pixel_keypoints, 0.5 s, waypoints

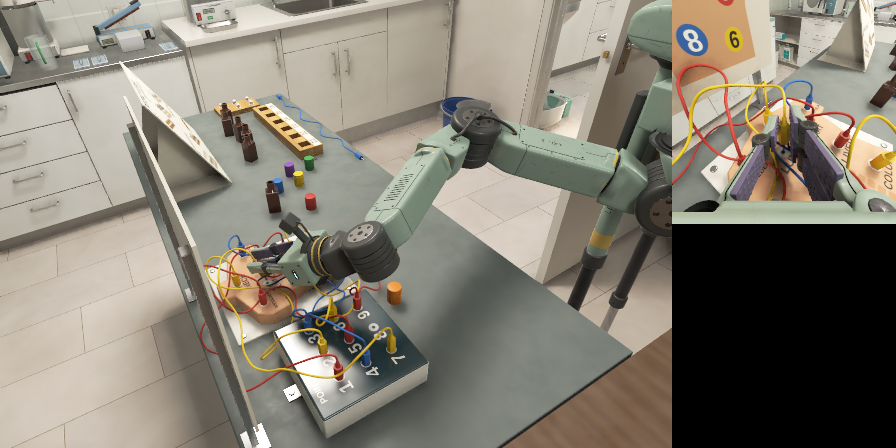R -138 71 792, -77 13 62, 45 -58 68, 13. Base. Camera 611, -7 -79 -60

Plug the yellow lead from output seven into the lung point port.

R472556508420570510428555505 B500500500
